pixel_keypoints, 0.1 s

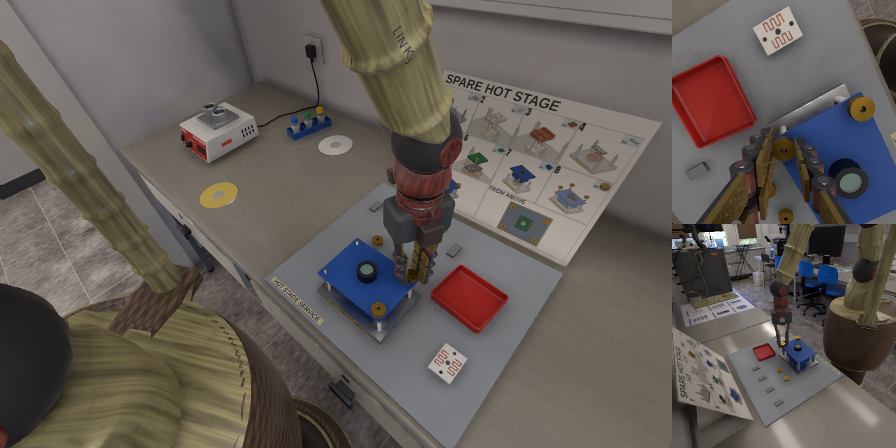R 136 87 594, 10 68 73, -94 30 -15, 22. Base. Camera 615, -10 -68 -73

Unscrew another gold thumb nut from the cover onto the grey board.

R578504499580562504566578494 B500500500
